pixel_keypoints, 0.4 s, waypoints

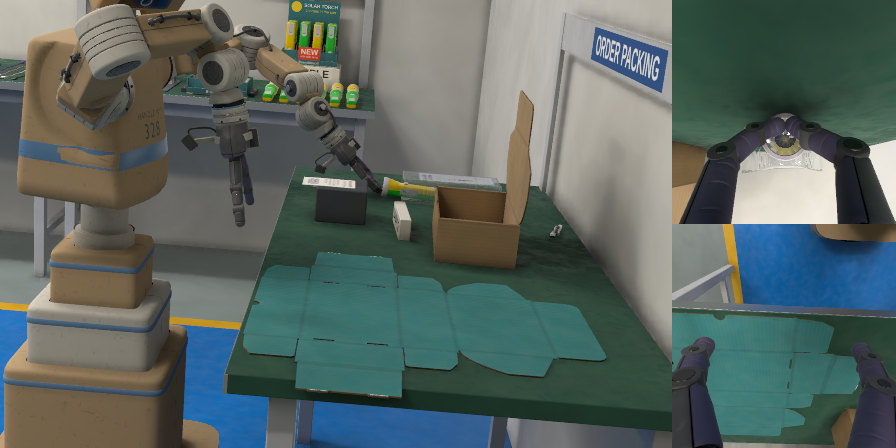R -155 -28 1746, 13 96 25, 2 -26 97, 126, tips 0 -74 146, 0 74 147. L 99 -87 2473, 65 74 17, 4 -25 97, 0, tips 0 9 144, 0 -6 144. Base. Camera 1347, 8 -96 -26

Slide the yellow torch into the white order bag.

R398371500 L521392499554446501554449498t500502502i500495503
